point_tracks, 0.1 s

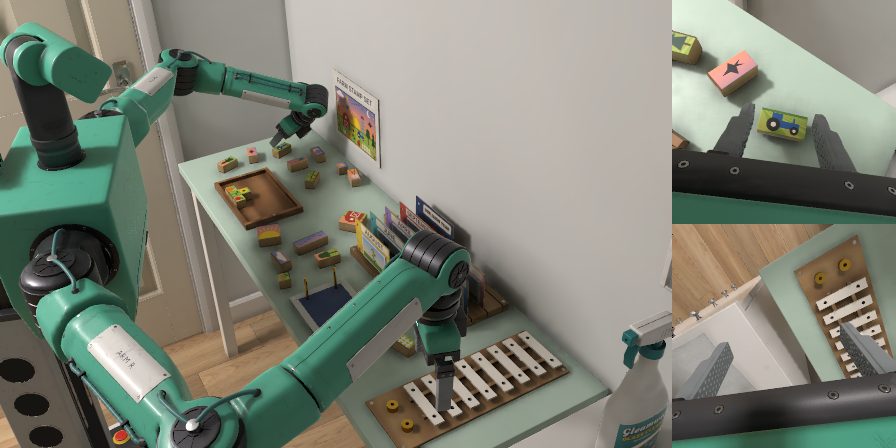R 144 222 1047, 6 82 57, -15 -55 82, 110. L -160 -253 2058, -50 38 78, 60 -49 63, 58. Base. Camera 1004, -6 -82 -57
0: (432.7, 310.9, 0.979)
1: (443.2, 404.2, 0.994)
2: (420.2, 341.1, 1.100)
10: (299.3, 116.5, 1.964)
11: (289.2, 131.6, 2.082)
12: (271.8, 142.5, 2.033)
base: (0.000, 0.000, 0.000)

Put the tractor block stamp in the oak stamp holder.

0: (433.1, 310.8, 0.979)
1: (443.5, 404.2, 0.994)
2: (420.5, 341.0, 1.101)
10: (296.4, 106.9, 1.974)
11: (283.6, 128.7, 2.083)
12: (272.1, 140.8, 2.024)
